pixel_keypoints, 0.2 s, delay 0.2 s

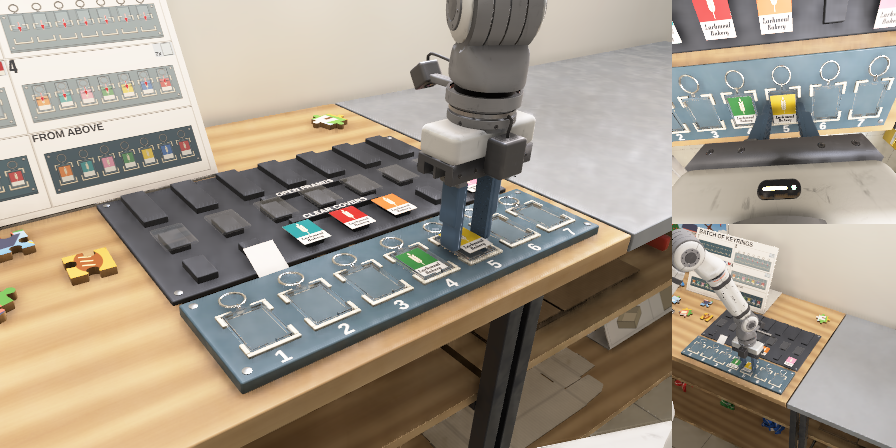R 136 7 626, -1 88 48, 81 -27 51, 34. Camera 317, 2 -88 -47

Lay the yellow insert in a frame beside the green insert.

R642345501605524494651497507
